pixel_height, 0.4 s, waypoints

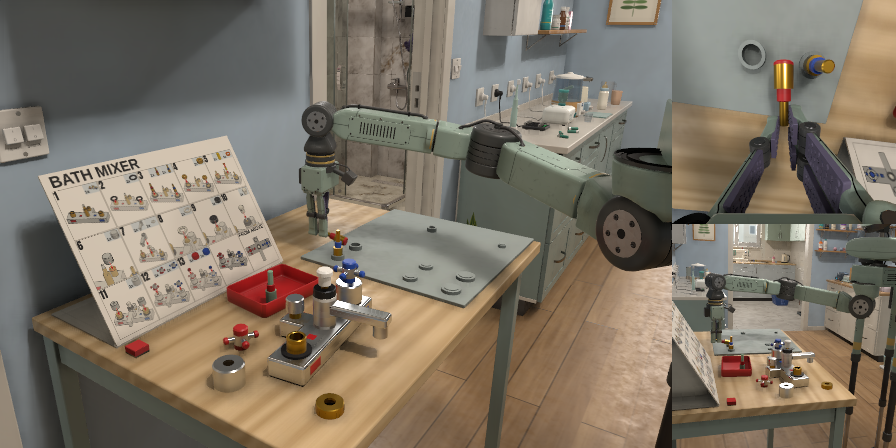R -33 435 1187, 0 100 0, -45 0 -89, 9. Base. Camera 495, 0 34 94, 100 0 0

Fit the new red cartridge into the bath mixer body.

R334221079500500500499
